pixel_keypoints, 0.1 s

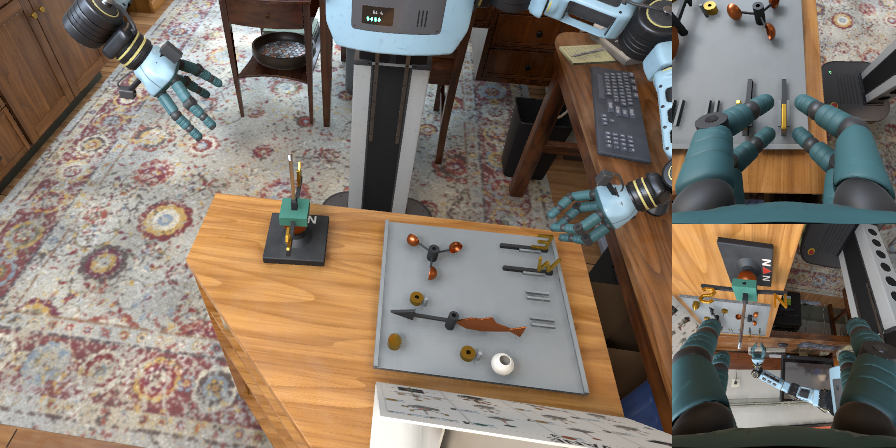R -241 -218 873, 64 47 61, -7 -75 66, 112, tips 19 -66 131, 19 66 131, -19 66 131, -19 -66 131. L 451 2 946, -73 37 57, 13 -74 66, 18, tips 18 17 131, 19 -17 131, -19 -16 131, -19 17 131. Base. Camera 1584, 1 -66 -75

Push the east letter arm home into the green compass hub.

R314259500i500500500m500500500r500500500 L775478524712501524715525520t500500500i500500500m500499500r500500500 B500500500
